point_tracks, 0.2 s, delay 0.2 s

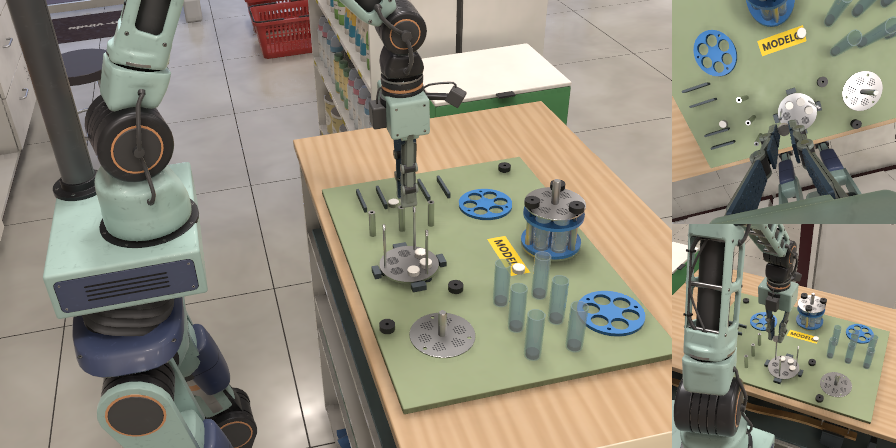R 116 -55 1280, 9 82 57, 17 55 -82, 18. Base. Camera 832, -7 -82 -56
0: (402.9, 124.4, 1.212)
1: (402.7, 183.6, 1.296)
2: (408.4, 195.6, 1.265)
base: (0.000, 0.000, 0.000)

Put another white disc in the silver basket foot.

0: (400.4, 153.6, 1.237)
1: (400.2, 211.3, 1.317)
2: (404.5, 221.2, 1.292)
